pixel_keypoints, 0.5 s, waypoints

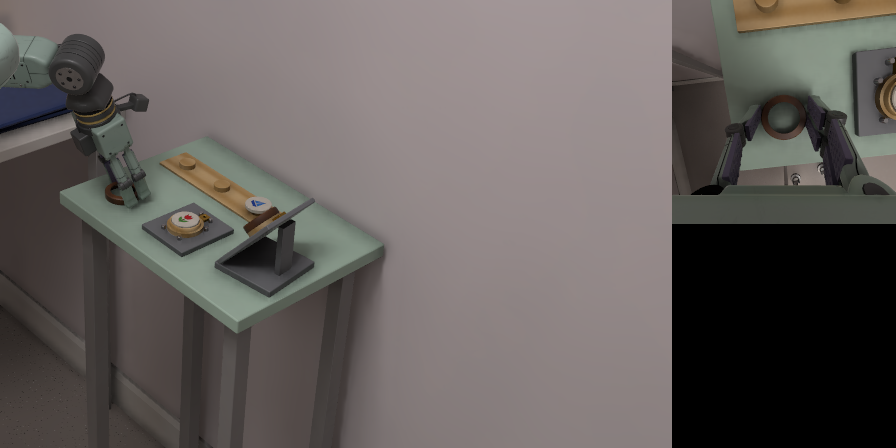R -347 -67 1840, 15 70 70, 63 47 -61, 58. Camera 1008, 10 -83 -55

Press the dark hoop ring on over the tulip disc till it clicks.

R270345493280414492304443494
